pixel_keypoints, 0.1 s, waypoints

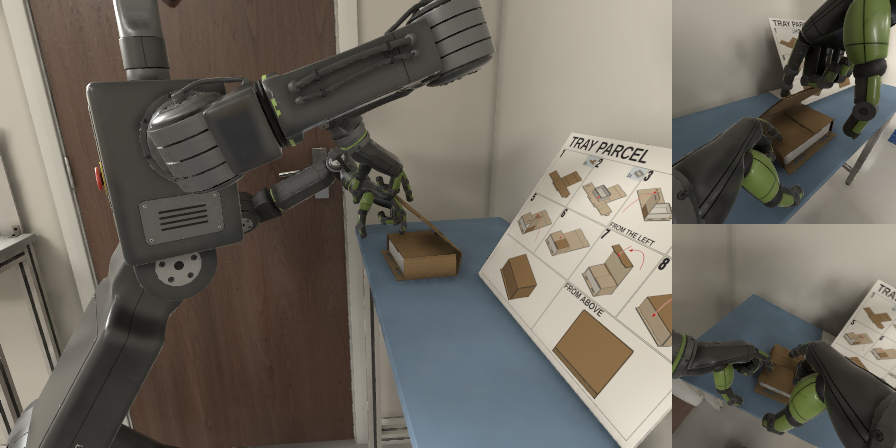R 92 -54 878, -1 85 52, 100 -1 5, 63, tips 16 0 124, 14 112 121, 6 43 72, -10 41 63, -21 39 57. L 104 17 943, -2 94 -34, -94 10 32, 49, tips 15 -5 123, 15 -93 123, 6 -44 75, -10 -41 66, -22 -39 60. Base. Camera 354, -5 -95 -30

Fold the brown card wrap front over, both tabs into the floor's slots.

R551389498520462496555471501t499495501i501488505m500501504r500500502l501499502 L546445502529518504561516503t500500501i494501500m500501500r500500500l500500500
